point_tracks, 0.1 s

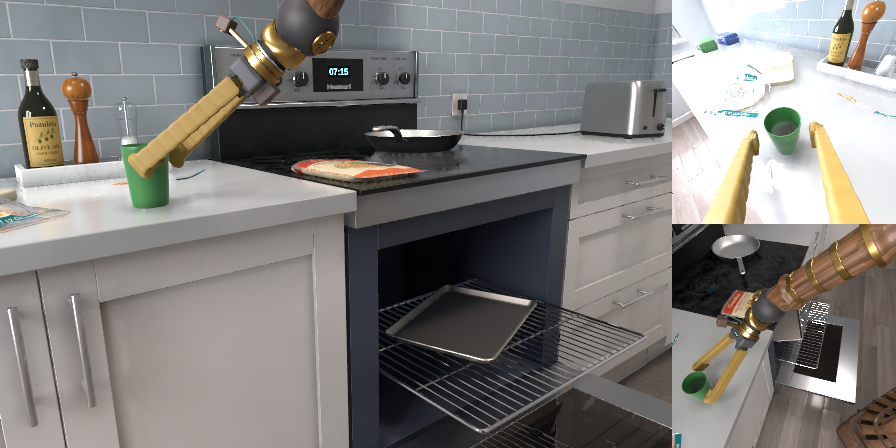R -285 -106 858, -76 61 23, 10 -23 97, 102. Camera 575, -3 -97 -24
0: (212.2, 109.4, 0.831)
1: (142.9, 162.3, 0.799)
2: (174.8, 153.7, 0.917)

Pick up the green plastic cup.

0: (201.1, 120.8, 0.837)
1: (132.8, 172.8, 0.810)
2: (163.8, 163.6, 0.919)
